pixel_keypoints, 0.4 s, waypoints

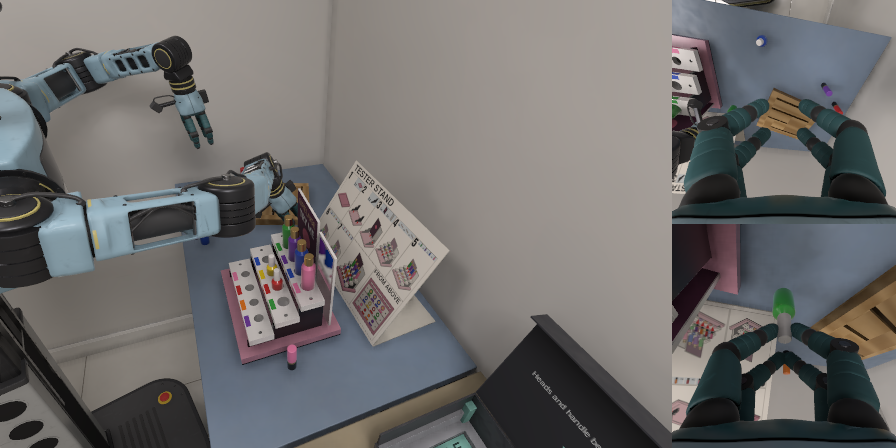R -127 -16 1088, 27 55 79, -64 -51 57, 9, tips 18 -12 130, 19 13 131, -19 6 130, -19 -5 130. L -372 -237 1010, 6 74 67, -51 -55 66, 30, tips 18 23 131, 19 -23 131, -19 -23 131, -19 23 131. Base. Camera 767, 7 -79 -61

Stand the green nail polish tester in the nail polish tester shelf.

R412399383434451391431446389t500511496i500483492m500485492r500515491 L351308500362365502368377497i500500500m500500500r500501500 B500500500
